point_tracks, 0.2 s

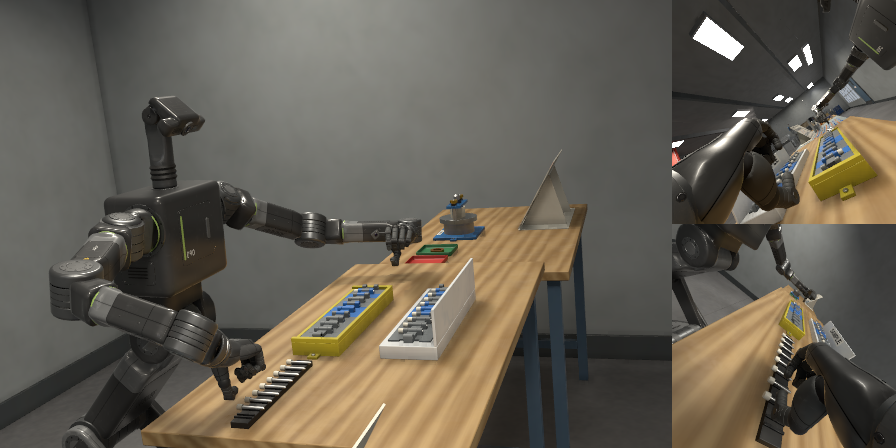R -175 304 1400, 21 88 43, 31 -47 82, 9, tips 17 30 107, 18 64 107, 6 43 74, -10 40 66, -21 39 59. L 151 90 2079, -17 73 -67, 24 69 69, 22, tips 17 -22 107, 17 -73 108, 7 -44 74, -10 -40 66, -21 -39 59. Base. Camera 580, -11 -98 -18
0: (222.5, 334.9, 1.349)
1: (236.7, 393.3, 1.388)
2: (243.3, 383.0, 1.412)
3: (0.017, 0.030, 0.107)
4: (0.018, 0.064, 0.107)
5: (0.006, 0.043, 0.074)
6: (-0.010, 0.040, 0.066)
7: (-0.021, 0.039, 0.059)
10: (395.1, 224.1, 2.159)
11: (391.6, 260.9, 2.093)
12: (388.7, 250.9, 2.064)
13: (0.017, -0.022, 0.107)
14: (0.017, -0.073, 0.108)
15: (0.007, -0.044, 0.074)
16: (-0.010, -0.040, 0.066)
17: (-0.021, -0.039, 0.059)
base: (0.000, 0.000, 0.000)

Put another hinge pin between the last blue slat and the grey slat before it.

0: (223.1, 336.2, 1.350)
1: (236.9, 394.9, 1.388)
2: (243.6, 384.6, 1.412)
3: (0.017, 0.029, 0.107)
5: (0.006, 0.044, 0.074)
7: (-0.022, 0.039, 0.059)
10: (395.0, 224.0, 2.159)
11: (391.5, 260.8, 2.093)
12: (388.6, 250.8, 2.065)
15: (0.007, -0.043, 0.073)
16: (-0.010, -0.040, 0.065)
17: (-0.021, -0.040, 0.059)
